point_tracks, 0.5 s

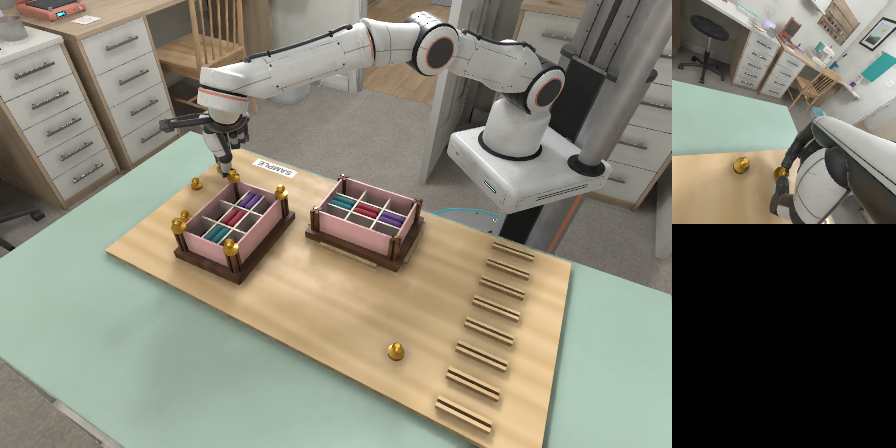R -270 -135 984, -1 71 71, -38 -65 65, 2, tips 25 48 154, 26 81 156, 9 61 91, -14 58 81, -31 58 73. Camera 632, 1 -71 -70
0: (212.9, 123.0, 0.899)
1: (223.9, 169.5, 0.976)
2: (222.0, 164.3, 0.991)
3: (0.025, 0.048, 0.154)
4: (0.026, 0.081, 0.156)
5: (0.009, 0.061, 0.091)
6: (-0.014, 0.058, 0.081)
7: (-0.031, 0.058, 0.073)

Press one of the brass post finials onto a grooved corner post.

0: (228.3, 105.2, 0.818)
1: (238.5, 157.1, 0.896)
2: (237.2, 152.1, 0.910)
3: (0.026, 0.059, 0.150)
4: (0.028, 0.072, 0.152)
5: (0.009, 0.064, 0.089)
6: (-0.014, 0.061, 0.080)
7: (-0.031, 0.059, 0.072)
